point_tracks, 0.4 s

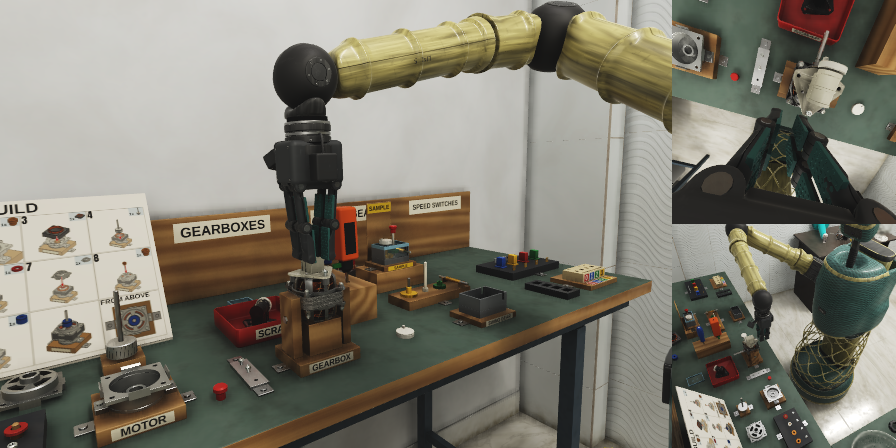R -33 32 604, 4 99 14, 84 -11 53, 18. Base. Camera 315, -3 -99 -14
0: (308.1, 160.4, 0.587)
1: (300.3, 247.6, 0.594)
2: (323.5, 244.0, 0.614)
base: (0.000, 0.000, 0.000)

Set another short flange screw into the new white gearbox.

0: (251.8, 203.3, 0.587)
1: (244.7, 290.0, 0.594)
2: (269.7, 285.0, 0.614)
